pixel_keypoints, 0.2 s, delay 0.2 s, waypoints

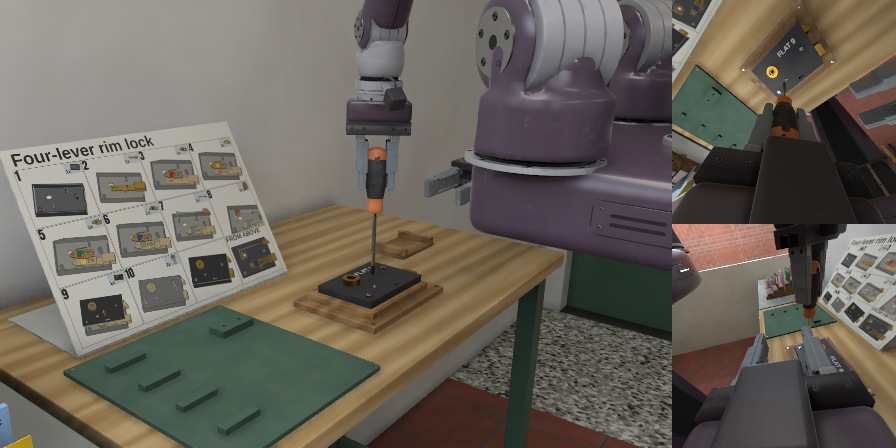R 175 -52 1032, -73 29 -62, -68 -25 69, 50. L 61 -66 994, -2 96 27, 100 1 1, 32. Base. Camera 424, 1 -96 -29

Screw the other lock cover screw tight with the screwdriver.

R652423500626457500591443500 L543314524549427538532432509 B500500500
